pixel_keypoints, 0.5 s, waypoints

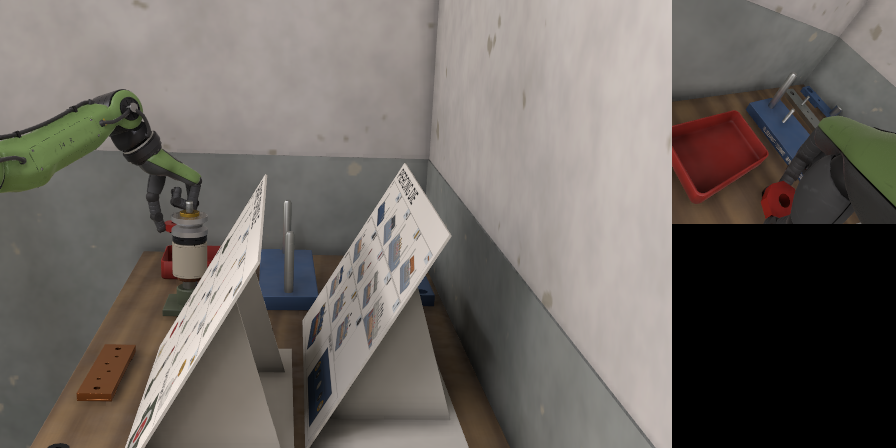R -275 -1 1553, -4 97 25, 87 -9 48, 18, tips 15 22 124, 15 67 126, 7 45 63, -10 43 56. Base. Camera 518, 3 -97 -25

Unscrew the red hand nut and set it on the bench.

R340476516334577517347574513t501514497i502484496r500499501 B500500500
